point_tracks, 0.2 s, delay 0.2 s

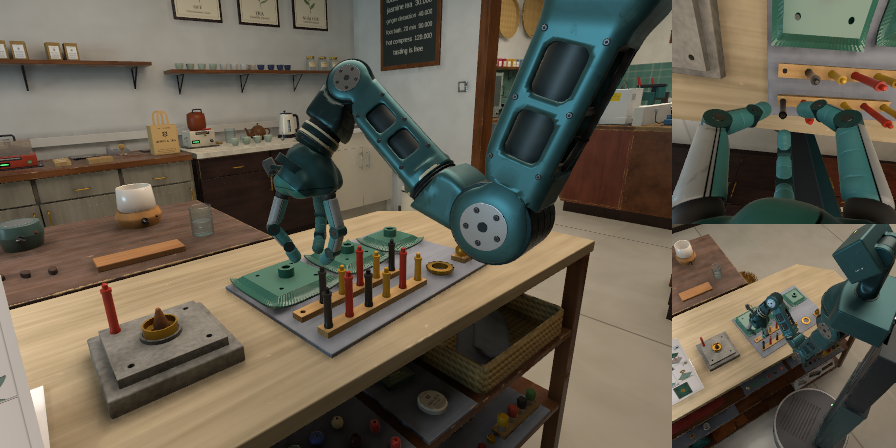R -36 41 610, 3 95 31, 96 -11 25, 36, tips 0 -26 152, 23 13 152, -23 13 152. Base. Camera 360, -4 -95 -30
0: (307.6, 172.0, 0.573)
1: (293.5, 252.2, 0.603)
2: (329.5, 247.4, 0.617)
3: (0.000, -0.026, 0.152)
4: (0.023, 0.013, 0.152)
5: (-0.023, 0.013, 0.152)
base: (0.000, 0.000, 0.000)

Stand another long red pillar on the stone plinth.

0: (343.3, 182.9, 0.587)
1: (328.1, 260.7, 0.618)
2: (363.2, 256.1, 0.630)
4: (0.024, 0.014, 0.152)
5: (-0.023, 0.014, 0.152)
